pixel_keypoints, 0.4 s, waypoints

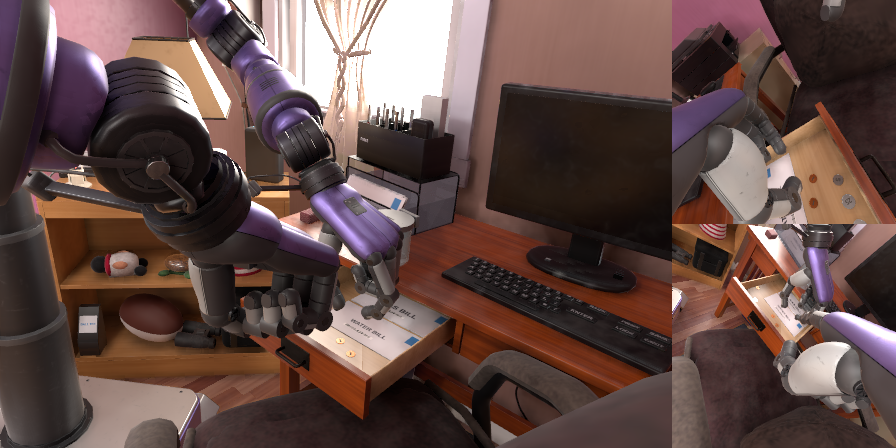R -100 173 590, -1 96 29, 44 -26 86, 0, tips 57 136 165, 47 251 169, 9 70 112, -17 66 103, -39 66 96. L 38 168 943, 0 93 36, -78 -23 58, 26, tips 28 -41 204, 30 -112 198, 11 -76 130, -17 -70 115, -37 -68 104. Camera 622, 4 -92 -39

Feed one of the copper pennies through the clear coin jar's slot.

R412574500411719497423704504t500500500i500500500m500500500r500500500l500500500 L519567514511645508524653518t501487492i500506500m500500500r500500500l501500500
